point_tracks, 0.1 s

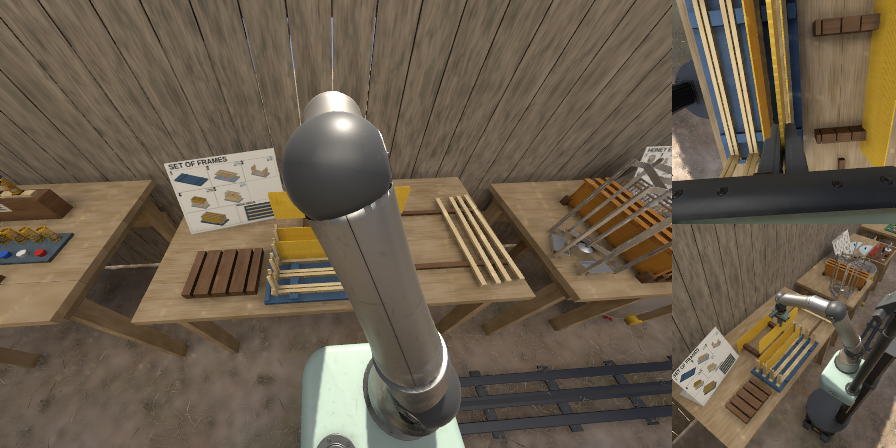R 12 -88 694, 0 64 77, -7 -77 64, 3. Base. Camera 761, 0 -64 -77
0: (339.8, 161.7, 0.602)
1: (339.3, 197.1, 0.687)
2: (338.7, 192.1, 0.701)
base: (0.000, 0.000, 0.000)

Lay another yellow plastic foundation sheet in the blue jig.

0: (339.1, 175.8, 0.571)
1: (338.8, 210.9, 0.656)
2: (338.2, 206.0, 0.669)
